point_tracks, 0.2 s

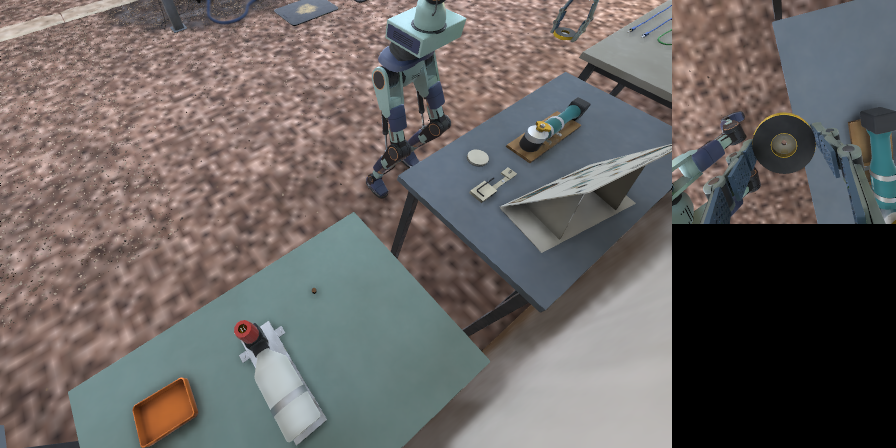R 888 -744 1165, 2 52 85, 61 67 -42, 73. Base. Camera 1690, -2 -52 -86
0: (586.7, -6.0, 1.062)
1: (554.0, 25.5, 1.184)
2: (576.5, 35.2, 1.145)
base: (0.000, 0.000, 0.000)

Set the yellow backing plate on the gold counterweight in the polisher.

0: (586.7, -6.2, 1.062)
1: (554.9, 25.8, 1.183)
2: (575.6, 34.6, 1.147)
base: (0.013, -0.031, -0.003)
